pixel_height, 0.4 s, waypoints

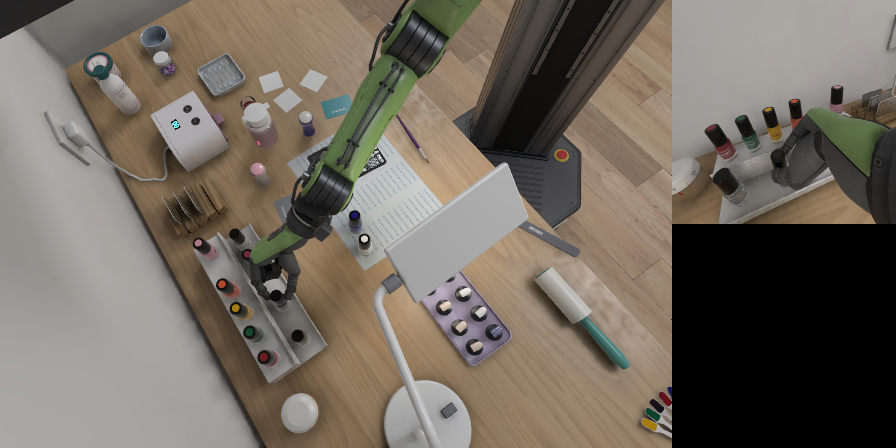R -170 770 153, 0 72 -69, -100 0 1, 12, tips 15 27 124, 15 64 125, 7 44 63, -10 42 56. Camera 842, -7 93 35, 100 8 0

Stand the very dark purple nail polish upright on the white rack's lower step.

R277273107499503503506t500497500i500505500m500499508r500498507
